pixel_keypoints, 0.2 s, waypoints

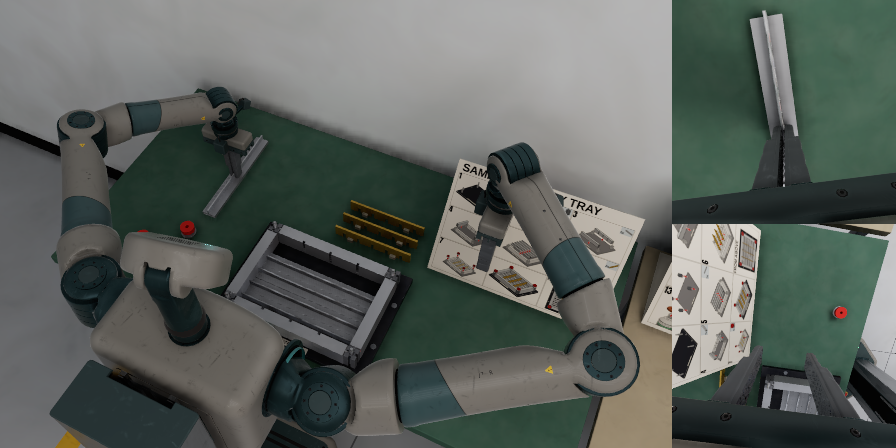R 305 55 1333, 3 58 81, -44 74 -51, 60. L -280 -146 1873, 3 58 82, 90 34 -27, 3. Base. Camera 1455, -3 -58 -81

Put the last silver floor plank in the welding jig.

R661487500 L392374496401419497397416496 B500500500
